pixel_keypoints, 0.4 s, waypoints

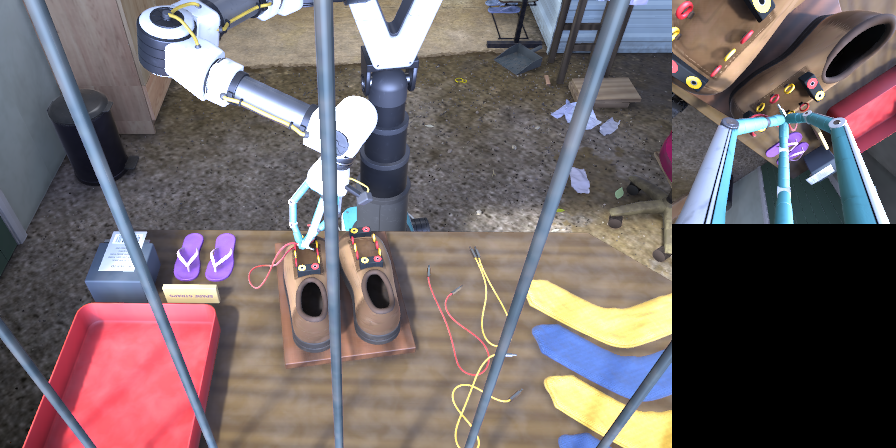R -68 35 1221, -33 75 58, -83 7 -56, 1, tips 0 -5 198, 8 5 198, -5 2 198. Base. Camera 1835, -2 -69 -72

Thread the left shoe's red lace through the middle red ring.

R488462506474528504467530507t500505498i493496497m507497497 B500500500
